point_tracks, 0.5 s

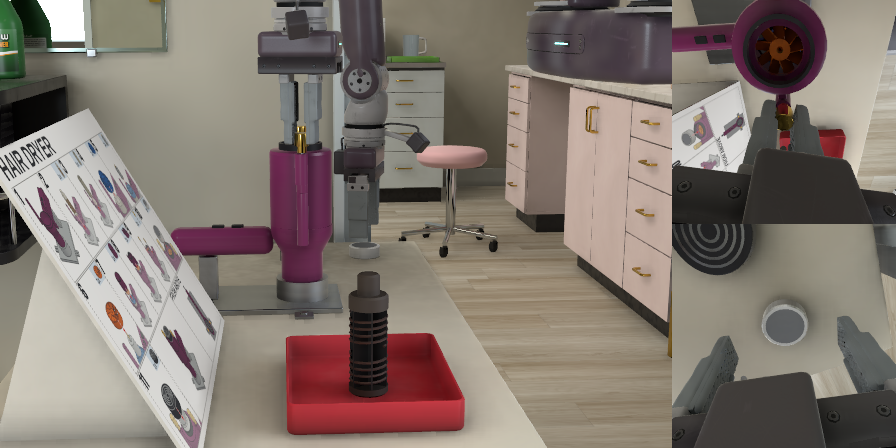R 44 -1 1556, 0 98 20, 19 -20 96, 94. L -42 -111 1217, 1 98 20, 98 3 -18, 16. Base. Camera 361, 0 -98 -20
0: (363.6, 146.0, 1.531)
1: (356.9, 229.7, 1.501)
2: (369.0, 215.2, 1.610)
10: (299.3, 32.6, 1.193)
11: (315.0, 132.6, 1.213)
12: (286.2, 132.2, 1.220)
base: (0.000, 0.000, 0.000)

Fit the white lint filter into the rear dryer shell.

0: (363.8, 145.9, 1.531)
1: (357.1, 229.7, 1.501)
2: (369.2, 215.2, 1.610)
10: (300.0, 32.5, 1.193)
11: (302.7, 133.1, 1.208)
12: (298.6, 131.3, 1.227)
